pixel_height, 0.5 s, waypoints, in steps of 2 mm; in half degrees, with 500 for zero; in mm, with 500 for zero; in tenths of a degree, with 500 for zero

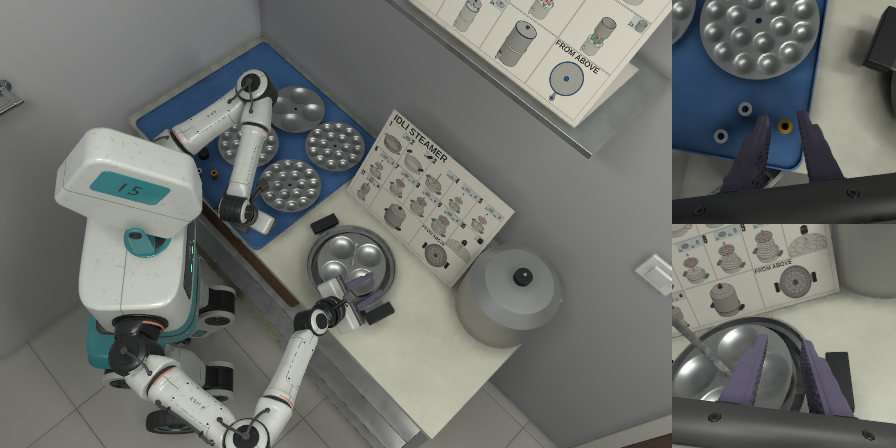R 182 1434 580, 61 54 58, 47 34 -81, 38. L -105 1479 779, 21 91 37, 87 -1 -49, 32. Base. Camera 2394, 5 88 46, 100 -6 0

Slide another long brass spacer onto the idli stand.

R371284480 L264227435500500500500 B500500500
